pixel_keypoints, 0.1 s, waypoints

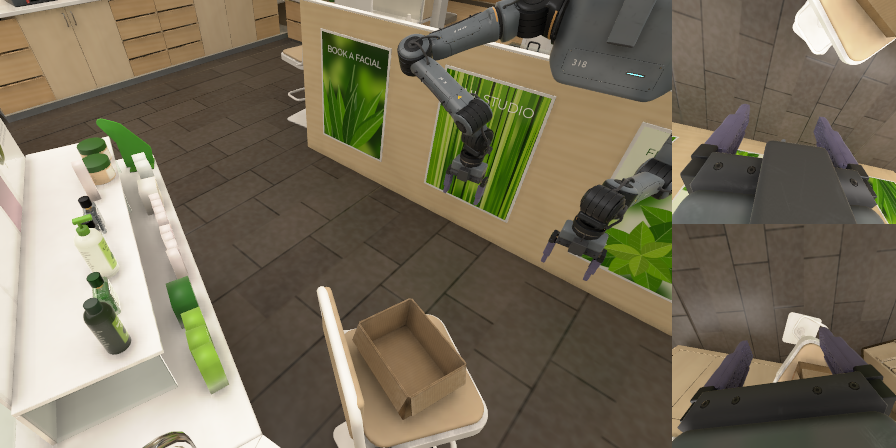R 407 -98 1267, 0 74 67, 79 41 -45, 94. L 605 108 1030, 0 74 67, -80 -41 45, 94. Base. Camera 933, 0 -74 -67

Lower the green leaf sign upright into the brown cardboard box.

R632407500 L747510501 B467444531
